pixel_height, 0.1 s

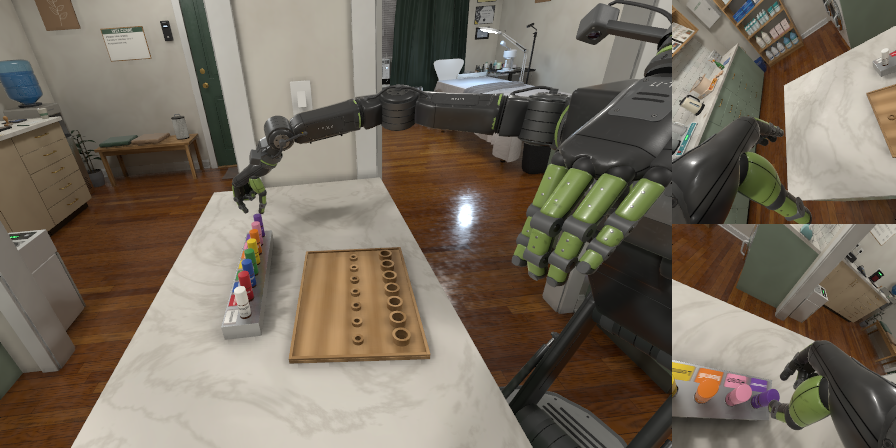R -247 394 838, 3 100 -1, -97 3 26, 17, tips 15 24 125, 15 70 125, 6 43 73, -10 41 63, -22 40 57. L 206 175 270, 0 100 0, 91 0 41, 96, tips 15 12 123, 21 -106 124, 4 -106 125, -13 -107 122, -28 -104 102. Base. Camera 511, -3 48 88, 100 6 0

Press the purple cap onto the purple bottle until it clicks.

R247208116499500497501t500499500i500500500m500500501r500500501l500500502 L574239335500500500500 B500500500
